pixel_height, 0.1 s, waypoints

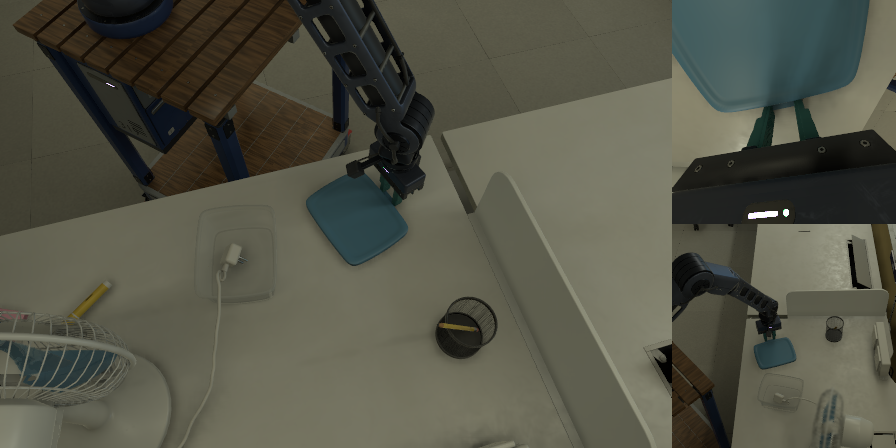R 105 831 489, 0 100 0, -55 0 83, 29. Camera 843, -1 89 45, 100 1 0

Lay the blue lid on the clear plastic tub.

R388183060499500500471
